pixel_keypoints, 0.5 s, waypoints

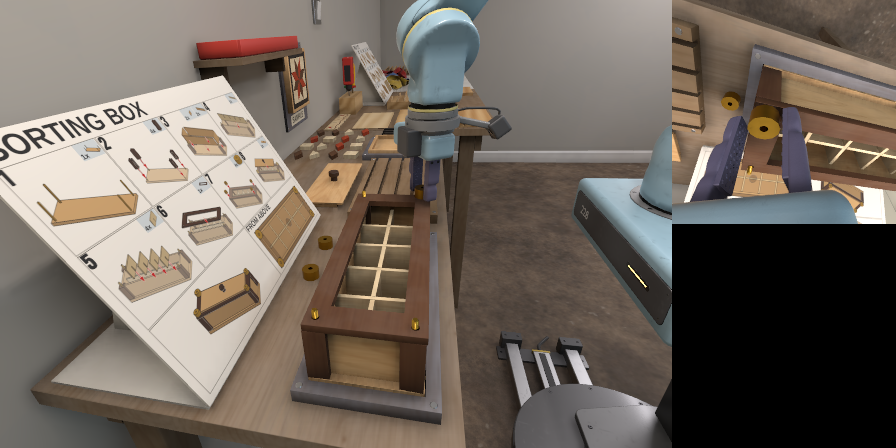R 133 -48 533, 6 89 45, 28 42 -86, 32. Base. Camera 297, -7 -89 -46

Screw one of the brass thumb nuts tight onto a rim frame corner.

R600318522577443487614443557
